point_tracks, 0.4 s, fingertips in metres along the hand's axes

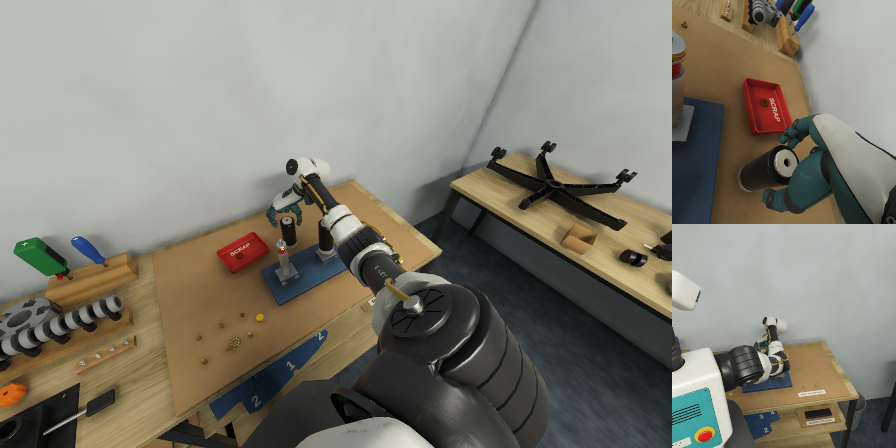R -171 -4 831, -3 72 70, -100 2 -8, 64, tips 15 8 124, 23 86 126, 6 88 125, -10 40 66, -21 39 59. Base. Head -51 42. Camera 701, 3 -72 -70
0: (282.0, 194.3, 0.748)
1: (298.3, 221.5, 0.834)
2: (273.9, 222.1, 0.828)
3 thumb: (0.015, 0.008, 0.124)
4 index: (0.023, 0.086, 0.126)
5 middle: (0.006, 0.088, 0.125)
6 ring: (-0.010, 0.040, 0.066)
7 little: (-0.021, 0.039, 0.059)
base: (0.000, 0.000, 0.000)
head: (-0.896, 0.739)

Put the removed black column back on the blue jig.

0: (282.2, 194.1, 0.747)
1: (298.0, 221.5, 0.833)
2: (274.5, 222.0, 0.827)
3 thumb: (0.015, 0.011, 0.124)
4 index: (0.023, 0.083, 0.126)
5 middle: (0.006, 0.083, 0.125)
6 ring: (-0.010, 0.041, 0.066)
7 little: (-0.021, 0.038, 0.059)
